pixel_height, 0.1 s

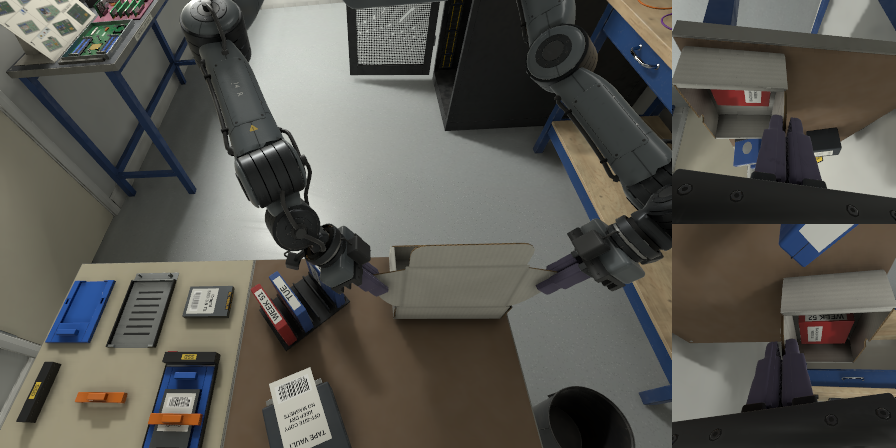R 26 568 254, 61 78 -16, 4 17 98, 6. L 311 568 247, -62 78 -13, -2 -17 -98, 6. Base. Camera 710, -7 82 57, 100 9 0

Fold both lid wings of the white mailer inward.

R377281139499515497494 L542279140500485503494 B500500500
